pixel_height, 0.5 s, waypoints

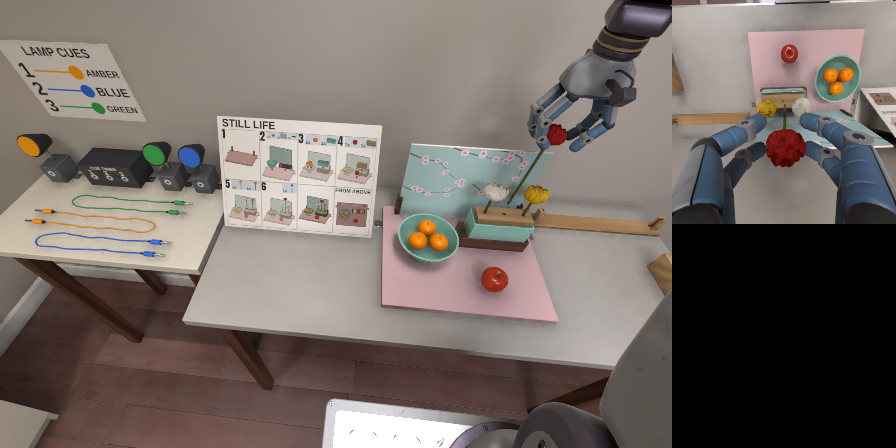R 410 344 496, -1 100 2, -99 -1 11, 36, tips 19 -26 146, 18 25 146, -18 30 146, -18 -30 146. Base. Camera 703, 0 77 64, 100 0 0

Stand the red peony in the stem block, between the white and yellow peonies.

R550147335500500500499t500500500i500500500m500496500r500504499 B500500500
